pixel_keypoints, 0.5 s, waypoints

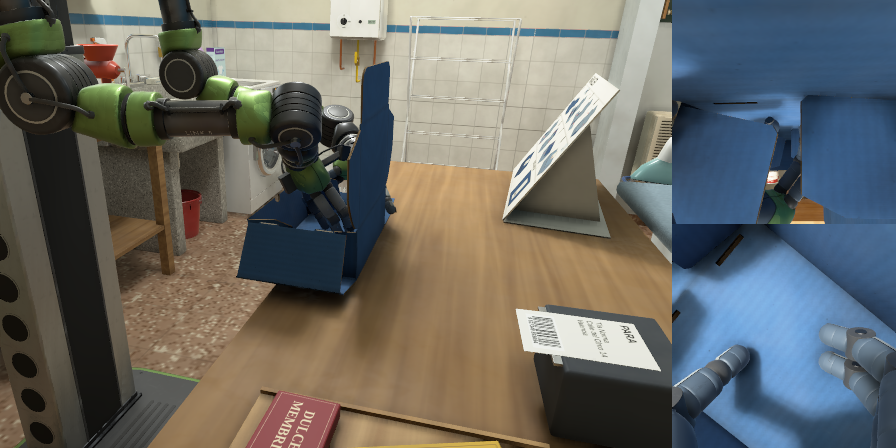R -5 6 859, 38 80 47, 47 27 -84, 52, tips 0 -35 145, 12 34 147, -12 34 146. L 11 -27 937, -24 82 -52, 94 6 -34, 126, tips 0 96 132, 12 -82 141, -12 -87 138. Base. Camera 1206, 3 -93 -37

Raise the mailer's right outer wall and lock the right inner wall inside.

R469429505486504508506524503t500498501i500500499m500504502 L519405497540474491468467489t500493504i500501500m500506503
